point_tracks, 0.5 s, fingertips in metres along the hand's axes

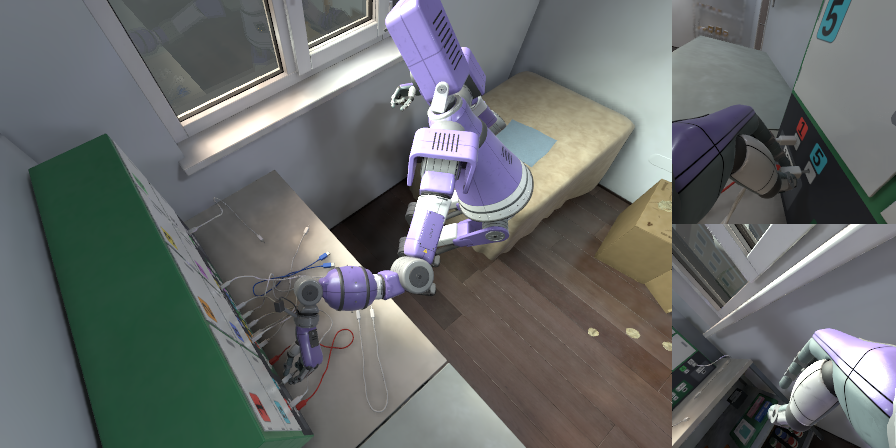R 260 -491 1341, -45 89 -11, -86 -40 33, 13, tips 15 27 124, 15 66 125, 6 44 74, -10 41 66. L -118 386 818, -53 78 32, -63 -62 47, 0, tips 15 -36 125, 16 -60 126, 7 -44 65, -10 -42 57. Base. Camera 1006, -7 -54 -84
0: (409.4, 81.4, 1.354)
1: (400.8, 106.6, 1.335)
2: (393.6, 104.5, 1.346)
3 thumb: (0.015, 0.027, 0.124)
4 index: (0.015, 0.066, 0.125)
5 middle: (0.006, 0.044, 0.074)
6 ring: (-0.010, 0.041, 0.066)
10: (312.7, 342.9, 0.780)
11: (286.3, 370.8, 0.823)
12: (290.8, 377.6, 0.813)
13 thumb: (0.015, -0.036, 0.125)
14 index: (0.016, -0.060, 0.126)
15 middle: (0.007, -0.044, 0.065)
16 ring: (-0.010, -0.042, 0.057)
base: (0.000, 0.000, 0.000)

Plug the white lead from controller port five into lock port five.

0: (409.4, 81.4, 1.354)
1: (400.7, 106.6, 1.336)
2: (393.7, 104.5, 1.346)
4 index: (0.015, 0.067, 0.125)
5 middle: (0.006, 0.043, 0.074)
10: (311.5, 343.5, 0.779)
11: (285.2, 371.4, 0.822)
12: (289.6, 378.1, 0.812)
13 thumb: (0.015, -0.044, 0.122)
14 index: (0.017, -0.052, 0.123)
16 ring: (-0.010, -0.043, 0.057)
